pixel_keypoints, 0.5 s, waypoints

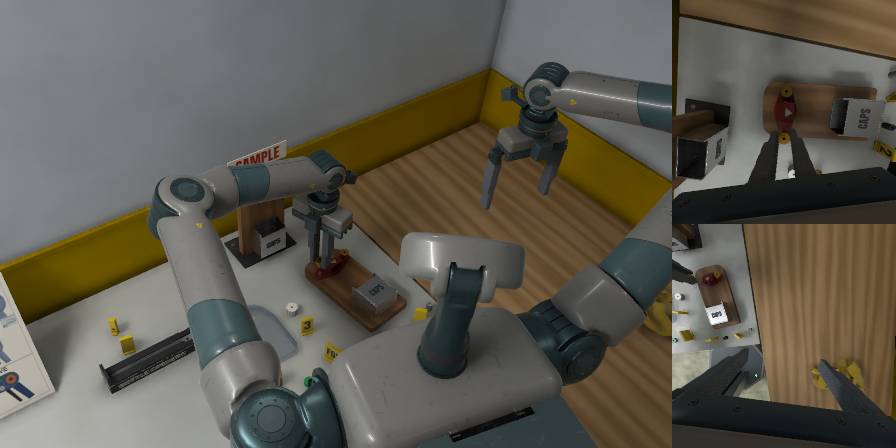R 367 -60 1428, -5 72 69, 93 -22 30, 128. L -36 80 1593, -5 72 69, 82 42 -38, 21. Base. Camera 1239, 5 -72 -69

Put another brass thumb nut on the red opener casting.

R690386500645466500706444500 L485500507488559509480554504 B500500500
